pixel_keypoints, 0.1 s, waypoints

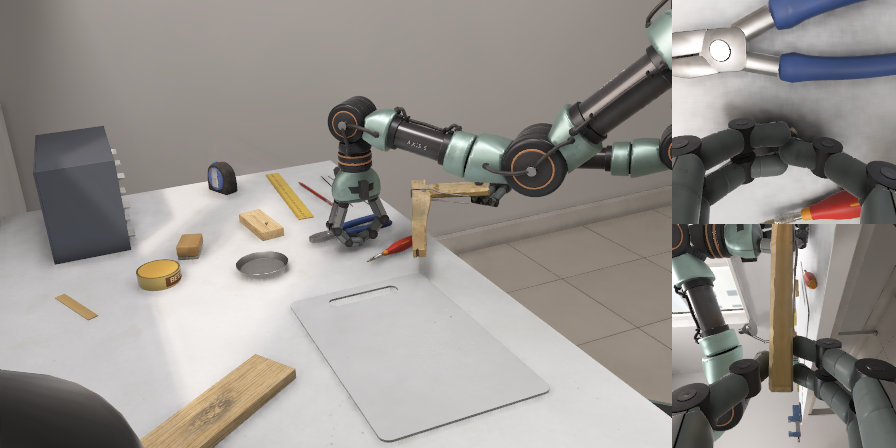R 285 -71 1376, -59 34 -73, 6 92 38, 9, tips 0 -14 145, 12 12 146, -12 11 146. L 42 34 1287, 5 92 39, 93 -19 31, 0, tips 0 6 128, 12 -4 130, -12 -4 130. Camera 1302, -6 -92 -39

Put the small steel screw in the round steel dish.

R667419500642437501642452499t500525486i500481491m500482492 L518432498527522498517525499t500498499i500502499m500501499
